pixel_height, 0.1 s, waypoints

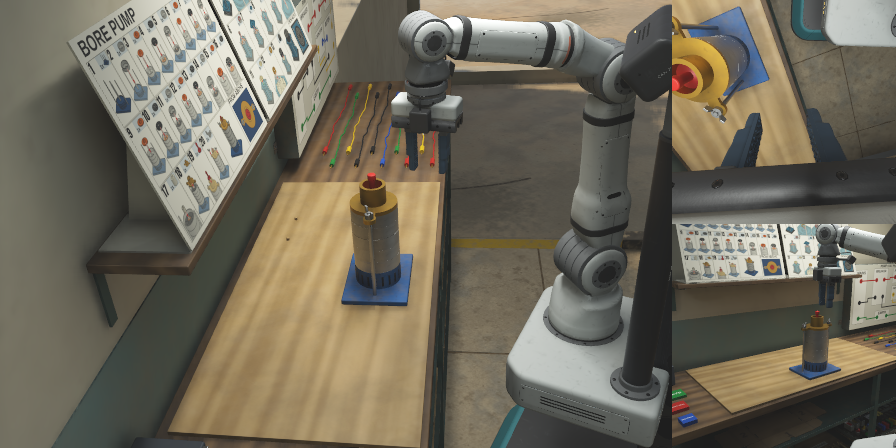R 112 563 1120, 0 100 0, 91 0 -41, 42. Base. Camera 871, -4 51 86, 100 9 0

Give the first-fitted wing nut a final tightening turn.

done
